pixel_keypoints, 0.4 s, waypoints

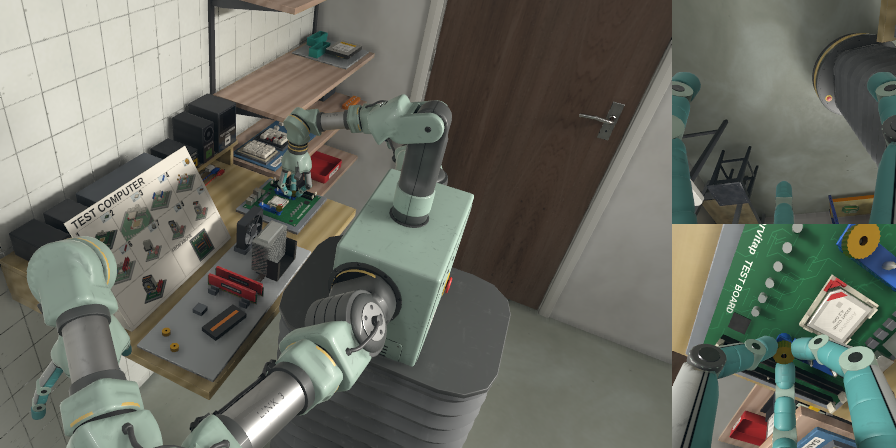R -132 -102 1706, -12 79 61, -90 -34 26, 13, tips 0 -15 145, 12 9 145, -12 8 145. L -337 244 782, -11 79 60, 9 -59 80, 142, tips 0 82 147, 71 -41 147, -71 -41 147. Base. Camera 1011, 12 -79 -60

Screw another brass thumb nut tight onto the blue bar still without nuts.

R460401500462451503454449497t500500501i501500500m499500500 L254668500290685500241827500 B500500500
